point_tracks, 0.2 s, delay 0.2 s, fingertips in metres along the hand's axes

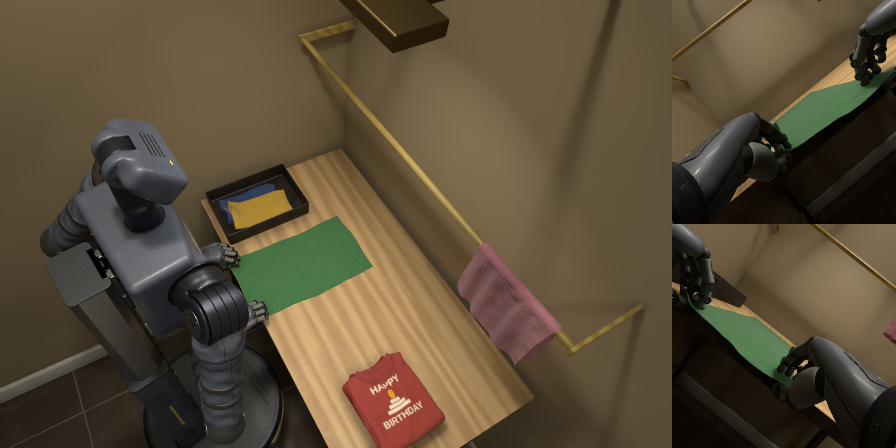R -250 283 1574, 43 12 89, 59 -79 -18, 17, tips 15 33 124, 21 64 125, 4 66 125, -12 62 122, -28 64 109. L -347 142 1671, 56 35 75, -79 51 35, 5, tips 16 -43 121, 21 -61 125, 4 -63 124, -13 -60 122, -28 -62 109. Base. Camera 2248, 4 -59 -81
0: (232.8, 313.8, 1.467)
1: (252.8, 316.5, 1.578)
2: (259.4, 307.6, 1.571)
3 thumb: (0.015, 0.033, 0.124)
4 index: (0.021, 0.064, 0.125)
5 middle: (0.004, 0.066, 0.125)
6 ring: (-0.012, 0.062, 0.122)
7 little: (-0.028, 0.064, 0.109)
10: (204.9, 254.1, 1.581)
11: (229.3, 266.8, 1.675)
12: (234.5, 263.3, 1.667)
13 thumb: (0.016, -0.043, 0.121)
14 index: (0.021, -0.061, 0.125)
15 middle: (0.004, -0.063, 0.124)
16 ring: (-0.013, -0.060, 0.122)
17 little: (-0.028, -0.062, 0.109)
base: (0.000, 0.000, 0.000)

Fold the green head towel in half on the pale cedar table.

0: (232.9, 313.8, 1.467)
1: (253.8, 315.3, 1.577)
2: (258.5, 309.0, 1.572)
3 thumb: (0.016, 0.039, 0.123)
4 index: (0.020, 0.058, 0.124)
5 middle: (0.004, 0.063, 0.125)
6 ring: (-0.012, 0.059, 0.122)
7 little: (-0.028, 0.061, 0.109)
10: (205.0, 254.3, 1.582)
11: (228.8, 267.3, 1.677)
12: (235.0, 263.2, 1.667)
13 thumb: (0.015, -0.037, 0.123)
14 index: (0.021, -0.060, 0.125)
15 middle: (0.004, -0.063, 0.125)
16 ring: (-0.013, -0.058, 0.122)
17 little: (-0.028, -0.060, 0.109)
